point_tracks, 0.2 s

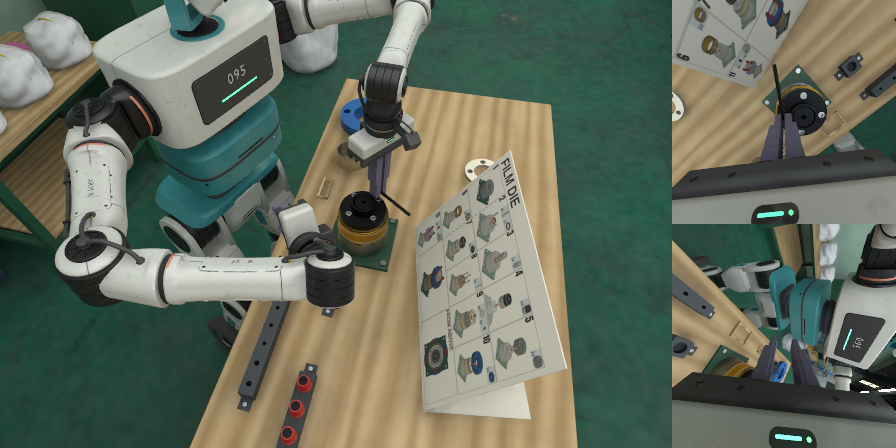R -96 -11 760, -35 -31 89, -23 -89 -40, 26. L 89 -75 897, 3 61 79, -78 51 -37, 5. Base. Camera 824, -3 -61 -79
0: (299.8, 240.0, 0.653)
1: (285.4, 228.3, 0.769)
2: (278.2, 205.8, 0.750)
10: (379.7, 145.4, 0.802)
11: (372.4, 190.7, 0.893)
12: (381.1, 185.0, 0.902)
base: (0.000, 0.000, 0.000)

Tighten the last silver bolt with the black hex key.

0: (299.6, 240.3, 0.653)
1: (285.2, 228.5, 0.769)
2: (278.0, 206.0, 0.750)
10: (379.9, 144.9, 0.803)
11: (372.4, 188.2, 0.897)
12: (381.5, 186.8, 0.899)
